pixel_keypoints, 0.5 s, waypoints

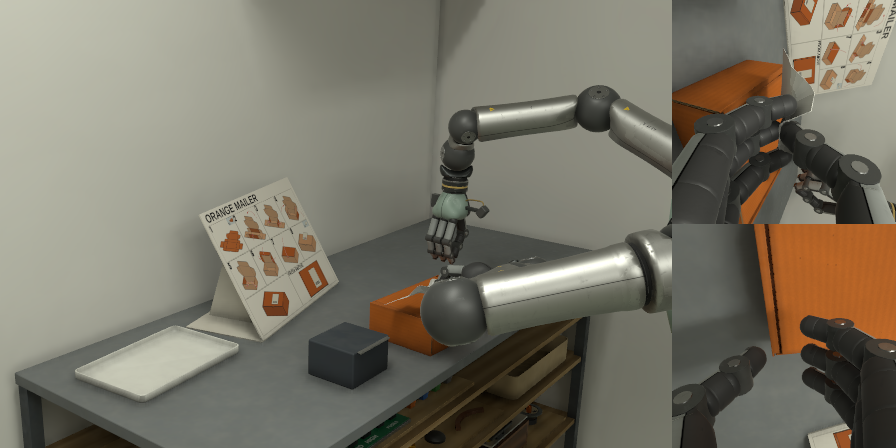R 263 67 1936, -5 97 25, -67 16 -73, 26, tips 0 -23 145, 23 21 147, 0 21 146, -23 21 146. L 206 136 1670, -64 17 75, -23 -97 3, 0, tips 0 6 144, 23 0 145, 0 -8 147, -23 1 145. Base. Camera 721, 2 -96 -27

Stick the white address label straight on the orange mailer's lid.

R616467501618539502605545499t500499500i500499500m500500500r500500500 L662568565616573560618587560t500498499i500500500m500508497r500500500 B500500500
